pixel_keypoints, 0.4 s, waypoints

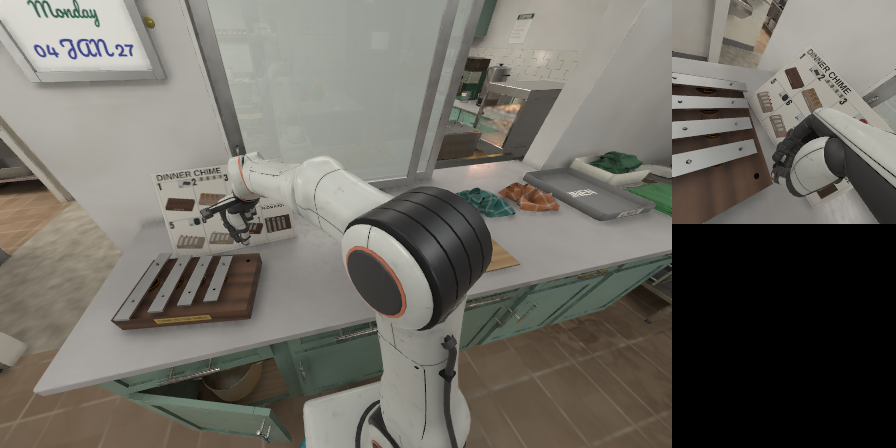R -298 43 716, 1 78 63, -73 -42 53, 5, tips 22 51 177, 34 80 179, 8 74 176, -14 60 80, -31 59 72. Base. Camera 1563, 0 -77 -64

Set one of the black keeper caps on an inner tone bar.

R361490476377537484375533476t502513496i497488496m500498499r500500500l501500500
